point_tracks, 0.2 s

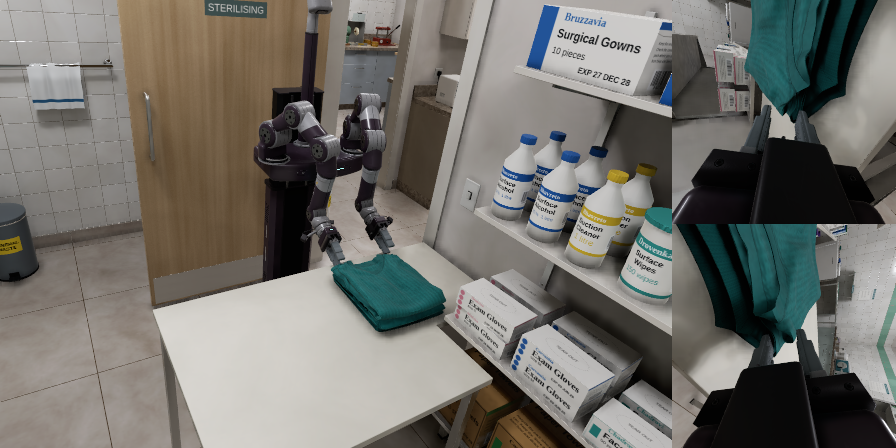R 10 134 1702, 39 79 -48, 29 -60 -75, 36. L 205 93 1819, 40 79 -48, -29 60 75, 36. Base. Camera 1815, 10 -87 -48
0: (325.3, 233.4, 1.759)
1: (335.6, 263.4, 1.723)
2: (340.0, 255.3, 1.681)
10: (373.8, 222.7, 1.876)
11: (384.5, 250.5, 1.840)
12: (389.8, 242.5, 1.798)
base: (0.000, 0.000, 0.000)

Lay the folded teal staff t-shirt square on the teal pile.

0: (324.0, 231.8, 1.766)
1: (334.2, 261.6, 1.730)
2: (338.6, 253.5, 1.689)
10: (372.5, 221.0, 1.883)
11: (383.0, 248.8, 1.848)
12: (388.3, 240.9, 1.806)
